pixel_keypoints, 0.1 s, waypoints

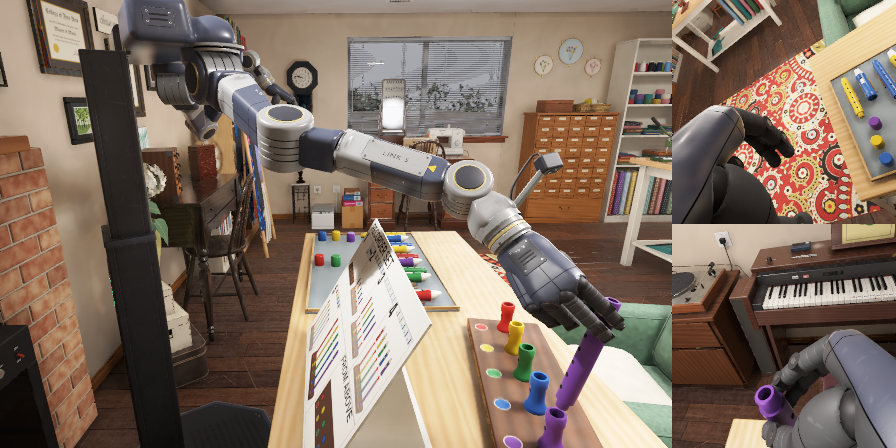R 331 119 504, 72 68 12, -15 32 -94, 17, tips 14 28 124, 24 59 126, 5 61 125, -10 43 56, -22 42 51. L -180 -360 1448, 1 96 29, -98 6 -18, 50, tips 15 -14 124, 24 -80 126, 6 -79 125, -10 -40 66, -21 -39 60. Base. Camera 496, -1 -96 -29

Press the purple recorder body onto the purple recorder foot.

R700544501760633489769648514t502526491i497486495m500488495r500500500l500500500 L447295499441349501458348499t500500500m500500500r500500499l500500500 B500500501
